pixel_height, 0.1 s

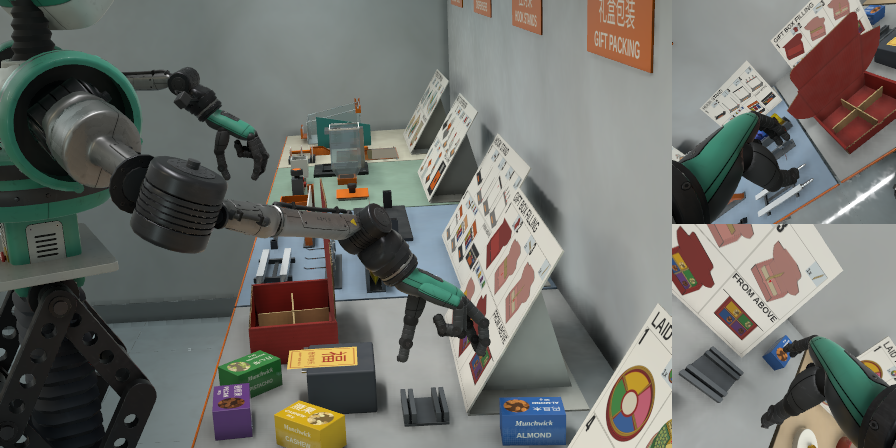R 122 559 1295, 1 99 -11, 99 0 13, 96, tips 15 -11 123, 23 105 125, 6 105 125, -10 40 66, -21 39 59. L -224 404 1915, 0 100 -1, -100 0 8, 45, tips 15 -17 125, 24 -77 126, 7 -77 126, -10 -41 66, -21 -39 59. Base. Camera 697, -2 26 96, 100 6 0

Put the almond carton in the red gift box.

R478359126501516499500t500500500i500500500m500500500r500499500l500500500 L240172293500500500499t500500500r500500500l500500500 B500500500
